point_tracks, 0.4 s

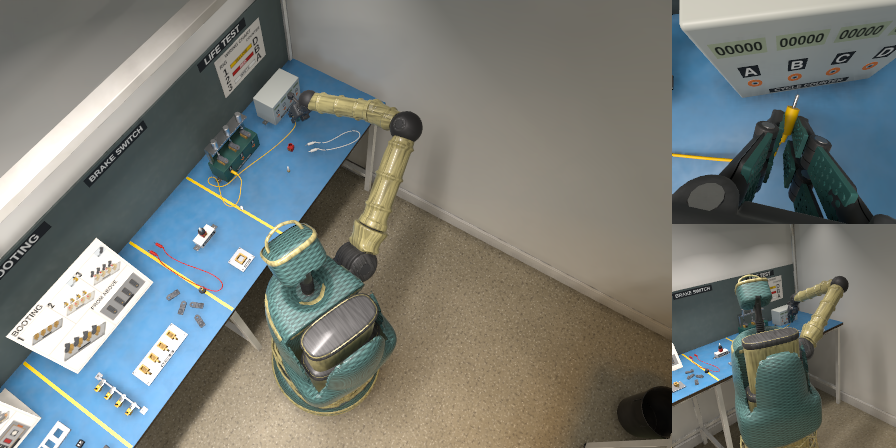R -190 -492 2211, -34 7 94, 83 -44 33, 11. Base. Camera 1847, -1 -43 -90
0: (300.6, 107.8, 2.098)
1: (290.5, 116.8, 2.206)
2: (296.4, 114.2, 2.216)
base: (0.000, 0.000, 0.000)

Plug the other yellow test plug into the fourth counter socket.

0: (302.8, 97.1, 2.110)
1: (298.2, 110.6, 2.222)
2: (301.5, 108.2, 2.228)
